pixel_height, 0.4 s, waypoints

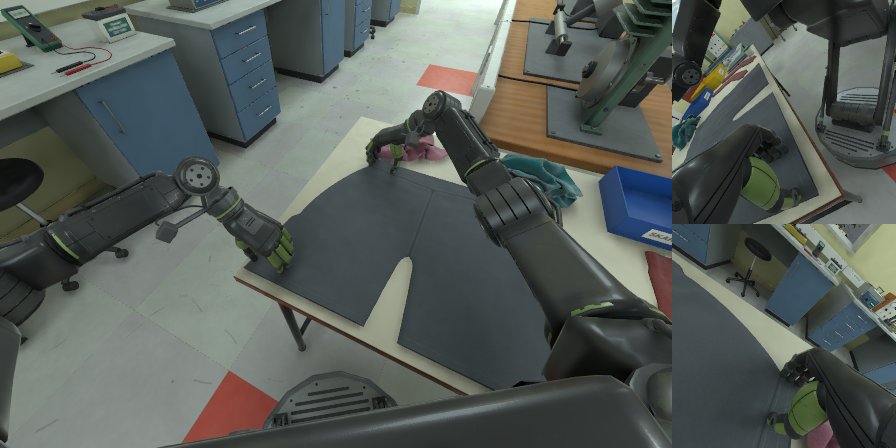R 135 496 603, -2 100 0, -83 -2 55, 52, tips 15 13 124, 21 80 125, 4 80 125, -12 81 122, -27 83 109. L -151 500 284, 1 100 0, -90 0 43, 51, tips 15 -14 125, 21 -80 125, 4 -80 125, -12 -81 122, -27 -82 109. Base. Head -8 52. Camera 516, 0 79 62, 100 0 0

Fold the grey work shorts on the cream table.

R381166014502500503501t500500500i500500500m500500500r500500500l500500500 L265262013499500499502t499501499i500500499m500499501r500500500 B500500500
